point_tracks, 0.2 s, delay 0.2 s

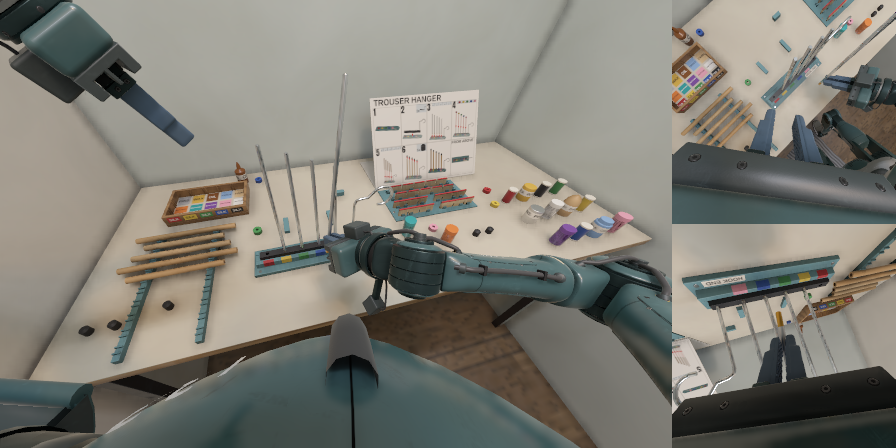R -8 32 458, -52 -11 85, -83 29 -47, 7. L -206 -120 287, 29 40 87, 74 49 -47, 24. Base. Head 3 46. Camera 1287, 0 -70 -72
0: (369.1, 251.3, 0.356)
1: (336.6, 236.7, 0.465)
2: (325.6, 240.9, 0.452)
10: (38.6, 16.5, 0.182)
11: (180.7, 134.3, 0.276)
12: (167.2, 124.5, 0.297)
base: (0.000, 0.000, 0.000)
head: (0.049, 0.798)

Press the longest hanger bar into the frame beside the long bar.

0: (319.6, 255.6, 0.367)
1: (298.3, 236.8, 0.473)
2: (289.8, 241.1, 0.465)
10: (38.9, 16.9, 0.183)
11: (180.8, 134.5, 0.276)
12: (167.3, 124.6, 0.297)
head: (0.052, 0.796)
